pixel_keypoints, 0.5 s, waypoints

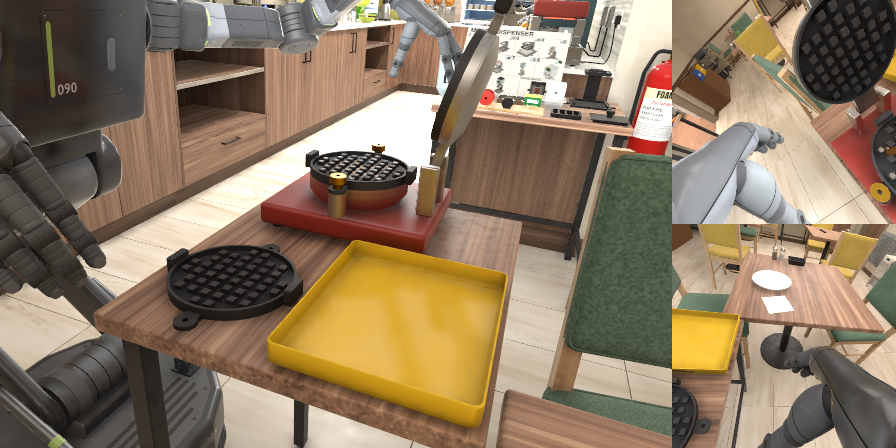R -223 2 389, 17 68 71, 71 41 -57, 96, tips 15 -12 123, 21 106 124, 4 106 125, -13 107 122, -28 104 102. L 167 -287 948, -5 91 42, -90 -22 38, 96, tips 15 12 123, 21 -106 124, 4 -106 125, -13 -107 122, -28 -104 102. Base. Camera 1116, 5 -91 -42

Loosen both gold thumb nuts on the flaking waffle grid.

R321362761338424715410516799 L593175500 B500500500
